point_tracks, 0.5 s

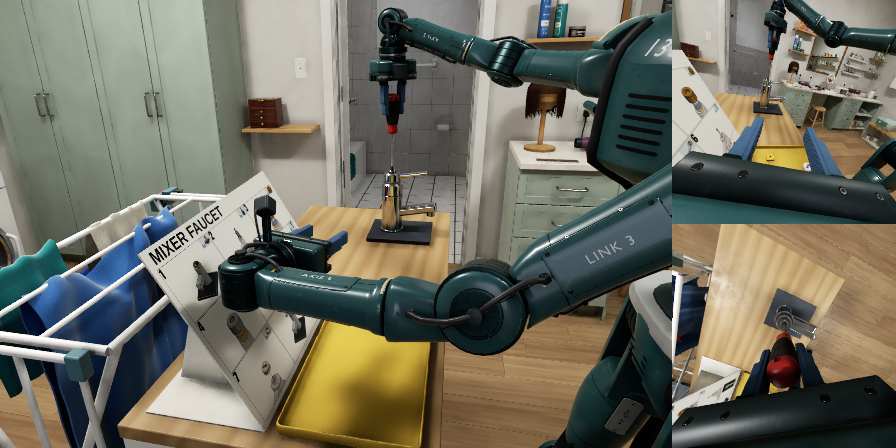R 146 -295 1212, 4 94 35, 92 -17 37, 33. L -20 19 785, 48 -27 83, 88 15 -45, 56. Base. Camera 508, -3 -93 -36
0: (392.0, 59.5, 1.170)
1: (382.7, 109.6, 1.202)
2: (400.5, 107.9, 1.221)
10: (281.9, 258.5, 0.685)
11: (343.3, 238.1, 0.768)
12: (303.8, 230.6, 0.802)
base: (0.000, 0.000, 0.000)

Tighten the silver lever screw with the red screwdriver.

0: (392.2, 54.9, 1.158)
1: (387.5, 105.0, 1.197)
2: (394.5, 104.5, 1.204)
10: (281.8, 258.6, 0.686)
11: (343.2, 238.2, 0.769)
12: (303.7, 230.8, 0.803)
